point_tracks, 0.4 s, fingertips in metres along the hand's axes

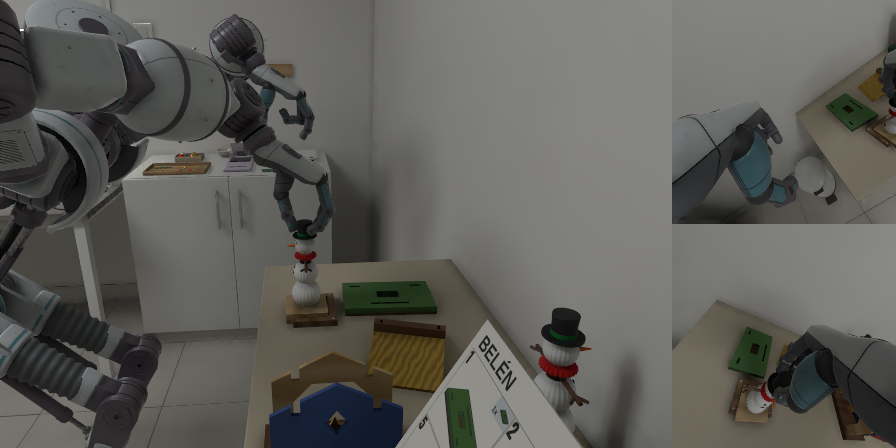R -64 -1 986, 1 94 34, 98 6 -19, 21, tips 21 38 153, 34 80 154, 8 78 154. L -122 -218 1229, 1 94 34, -100 1 -1, 41, tips 22 -16 147, 22 -101 148, 9 -54 93. Base. Camera 522, -1 -94 -33
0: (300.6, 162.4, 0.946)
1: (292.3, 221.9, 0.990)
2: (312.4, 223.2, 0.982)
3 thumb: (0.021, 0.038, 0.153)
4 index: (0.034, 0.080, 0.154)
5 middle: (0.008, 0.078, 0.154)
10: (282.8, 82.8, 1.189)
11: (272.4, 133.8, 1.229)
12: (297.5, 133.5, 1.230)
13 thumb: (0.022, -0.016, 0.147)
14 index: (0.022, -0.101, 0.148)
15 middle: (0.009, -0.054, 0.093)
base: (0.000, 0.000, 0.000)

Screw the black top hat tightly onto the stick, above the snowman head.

0: (300.4, 163.0, 0.944)
1: (296.0, 222.6, 0.988)
2: (308.5, 223.7, 0.982)
3 thumb: (0.022, 0.049, 0.150)
4 index: (0.033, 0.072, 0.152)
5 middle: (0.008, 0.074, 0.153)
10: (282.5, 82.7, 1.187)
11: (272.1, 133.7, 1.228)
12: (297.2, 133.4, 1.228)
13 thumb: (0.022, -0.015, 0.147)
